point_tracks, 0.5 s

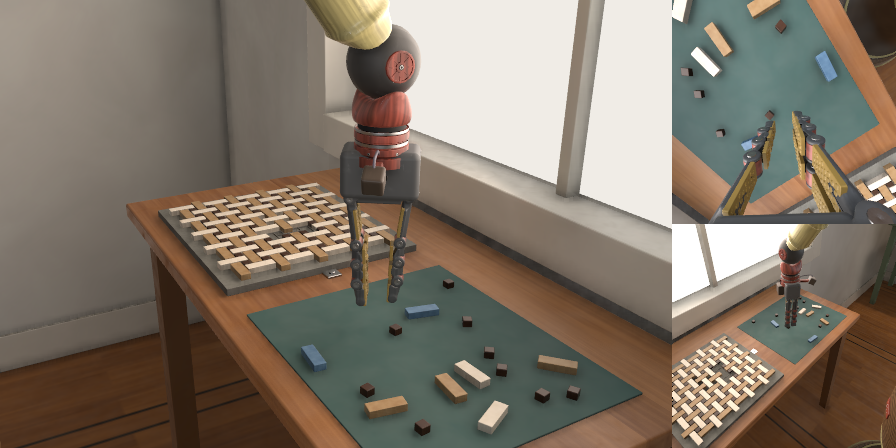R 52 76 885, 0 92 38, -99 -4 10, 24. Camera 469, 0 -93 -38
0: (378.9, 193.8, 0.839)
1: (394.2, 284.5, 0.883)
2: (358.9, 282.6, 0.887)

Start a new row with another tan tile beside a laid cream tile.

0: (439.9, 229.6, 0.744)
1: (453.4, 326.6, 0.793)
2: (415.6, 330.9, 0.784)
